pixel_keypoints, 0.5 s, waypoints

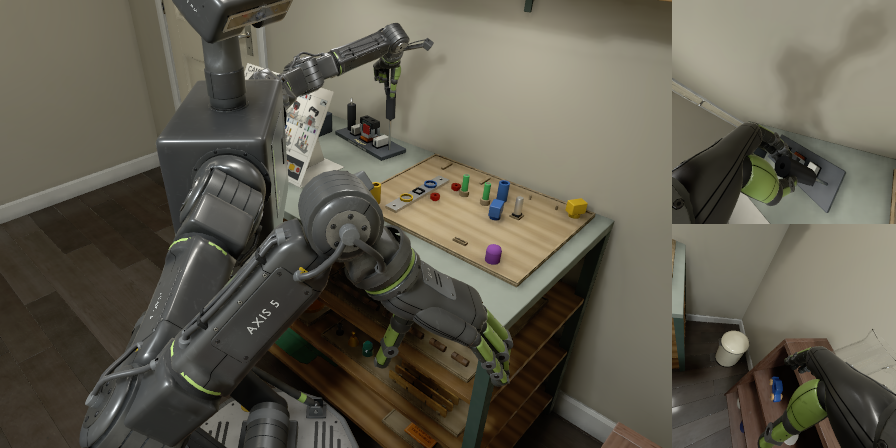R 110 146 580, 1 84 55, 100 -1 -1, 96, tips 15 -12 123, 21 106 124, 4 106 125, -13 107 122, -28 104 102. L 175 -418 1690, 2 83 56, 9 56 -83, 21, tips 15 -29 124, 23 -65 125, 6 -64 125, -10 -43 56, -22 -42 51. Base. Camera 801, -1 -84 -55

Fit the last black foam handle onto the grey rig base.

R611569500 L554276521554332524553328516t502479493i498513496m500510496r500500500l501501501 B500500500
